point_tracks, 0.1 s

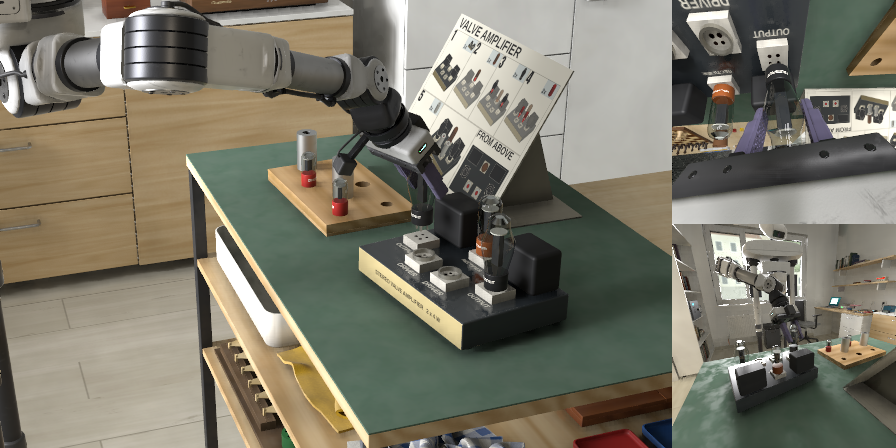R 136 -59 1676, 47 60 65, -62 -31 72, 45. Base. Camera 773, 0 -91 -41
0: (391.2, 131.0, 1.598)
1: (440.9, 189.5, 1.653)
2: (411.3, 177.3, 1.700)
base: (0.000, 0.000, 0.000)

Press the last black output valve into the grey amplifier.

0: (392.3, 133.0, 1.597)
1: (438.9, 191.0, 1.656)
2: (413.8, 180.3, 1.696)
